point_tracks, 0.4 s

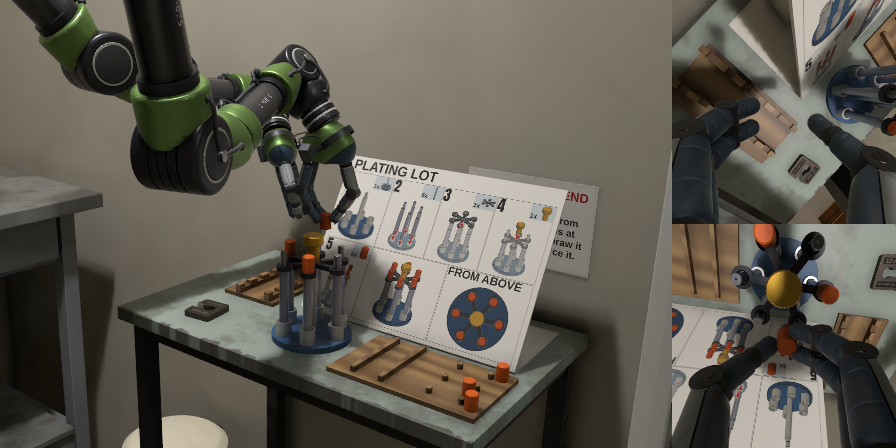R -15 -18 1286, -3 96 27, -92 -13 37, 10, tips 0 -14 145, 12 13 146, -12 13 146. L -72 -28 1452, 27 96 9, 5 8 -100, 44, tips 0 31 145, 12 -30 147, -12 -30 147. Camera 1389, 3 -96 -28
0: (327.9, 140.8, 1.254)
1: (334.5, 213.5, 1.281)
2: (318.0, 211.3, 1.292)
3: (0.000, -0.014, 0.145)
4: (0.012, 0.013, 0.146)
5: (-0.012, 0.013, 0.146)
10: (278.9, 146.0, 1.441)
11: (296.4, 209.0, 1.420)
12: (296.4, 206.9, 1.483)
13: (0.000, 0.031, 0.145)
14: (0.012, -0.030, 0.147)
15: (-0.012, -0.030, 0.147)

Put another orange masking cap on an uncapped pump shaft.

0: (319.7, 149.1, 1.267)
1: (323.1, 220.5, 1.296)
2: (312.3, 218.9, 1.303)
3: (0.000, -0.011, 0.144)
4: (0.012, 0.010, 0.145)
5: (-0.012, 0.010, 0.145)
10: (279.1, 146.0, 1.440)
11: (296.5, 209.0, 1.420)
12: (296.6, 206.9, 1.483)
13: (0.000, 0.030, 0.145)
